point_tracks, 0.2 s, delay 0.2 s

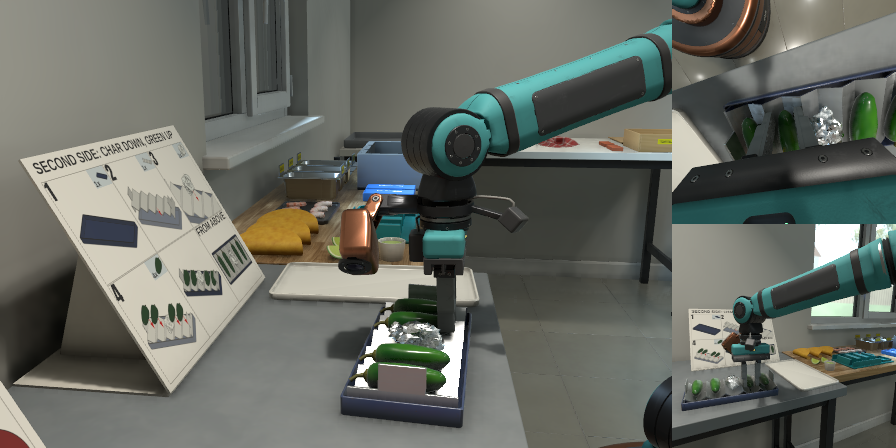R 143 120 847, 5 97 22, -22 22 -95, 27. Camera 359, -1 -97 -23
0: (444.6, 225.0, 0.821)
1: (447.2, 309.6, 0.870)
2: (445.0, 322.8, 0.825)

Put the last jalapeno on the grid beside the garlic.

0: (444.9, 200.5, 0.813)
1: (447.4, 287.2, 0.862)
2: (445.1, 299.3, 0.817)
